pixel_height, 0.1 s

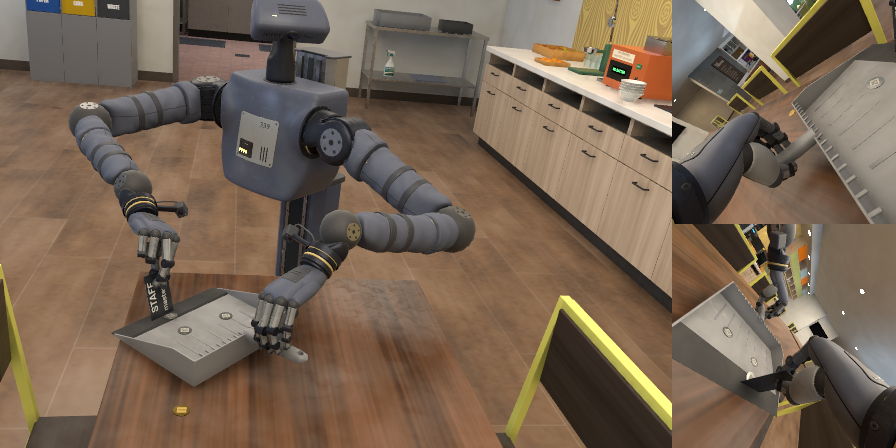R -261 591 1044, 7 80 -60, 66 -49 -57, 0, tips 15 39 124, 24 47 125, 7 51 125, -10 43 56, -22 42 51. L -39 606 904, -7 95 -30, 68 27 69, 19, tips 16 -28 125, 22 -62 125, 4 -61 125, -13 -60 121, -27 -58 109. Camera 661, 4 39 92, 99 -11 0

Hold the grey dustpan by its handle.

R161283068494500494500t510530485i494485493m497484490r500499500l501500500 L271341055500500500485t501489498i500506498m500504498r500502500l500500500
